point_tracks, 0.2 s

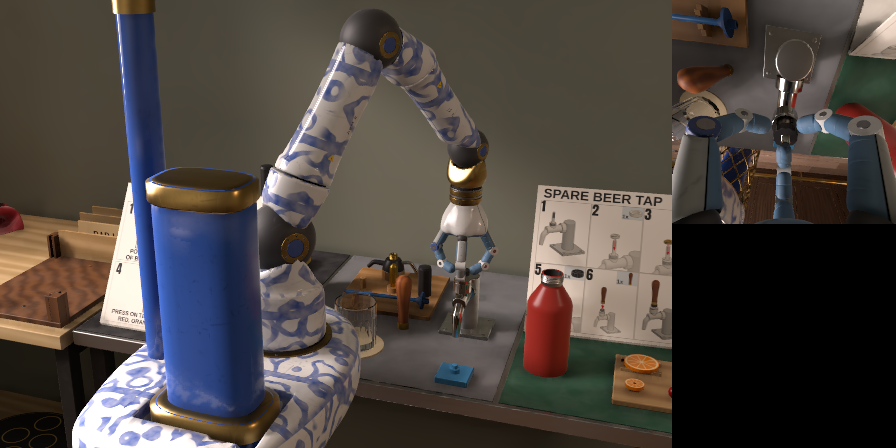R 241 98 1626, 0 94 33, 74 22 -64, 32, tips 0 -24 133, 21 12 133, -20 12 132. Base. Camera 786, -1 -94 -34
0: (463.8, 215.1, 1.586)
1: (449.7, 270.9, 1.642)
2: (472.4, 278.0, 1.609)
3: (0.000, -0.024, 0.133)
4: (0.021, 0.012, 0.133)
5: (-0.020, 0.012, 0.132)
base: (0.000, 0.000, 0.000)

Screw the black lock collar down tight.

0: (463.7, 215.1, 1.586)
1: (447.3, 273.3, 1.632)
2: (474.6, 275.7, 1.620)
5: (-0.020, 0.012, 0.133)
